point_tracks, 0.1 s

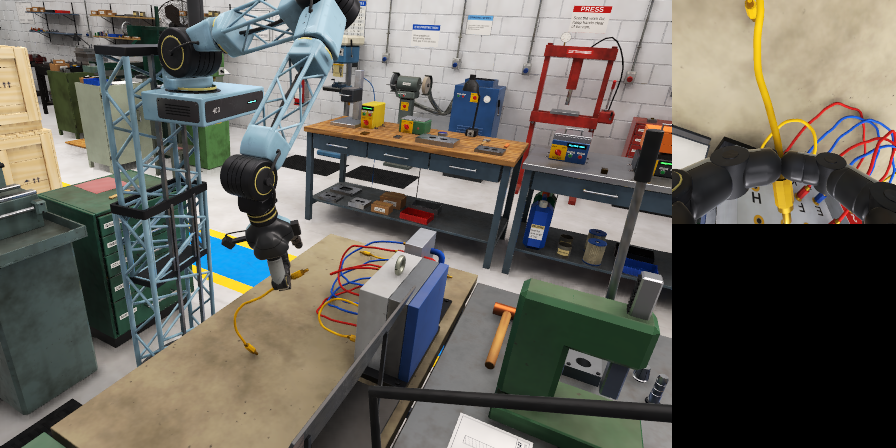R -115 124 1020, 19 77 61, -8 -61 79, 0, tips 0 -14 159, 30 110 168, 0 7 161, -30 110 168. Base. Camera 746, 5 -92 -40
0: (270.8, 237.7, 0.946)
1: (285.2, 279.7, 1.012)
2: (285.3, 273.6, 1.028)
3: (0.000, -0.014, 0.159)
4: (0.030, 0.110, 0.168)
5: (0.000, 0.007, 0.161)
6: (-0.030, 0.110, 0.168)
base: (0.000, 0.000, 0.000)

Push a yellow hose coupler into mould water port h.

0: (281.9, 238.4, 0.974)
1: (295.8, 280.1, 1.037)
2: (297.0, 273.9, 1.053)
3: (0.000, -0.010, 0.156)
4: (0.030, 0.113, 0.167)
5: (0.000, 0.001, 0.158)
6: (-0.030, 0.112, 0.166)
